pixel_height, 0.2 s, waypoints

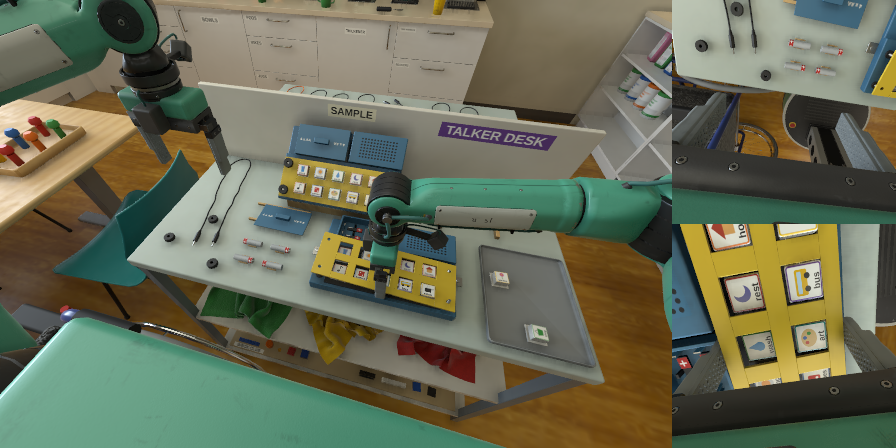R 107 526 317, 8 100 -5, -26 -3 -97, 108. L -249 290 394, 0 100 0, 97 0 -26, 110. Base. Camera 569, 0 76 65, 100 0 0

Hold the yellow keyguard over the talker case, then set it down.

R383271033499500500494 L193159278 B500500500
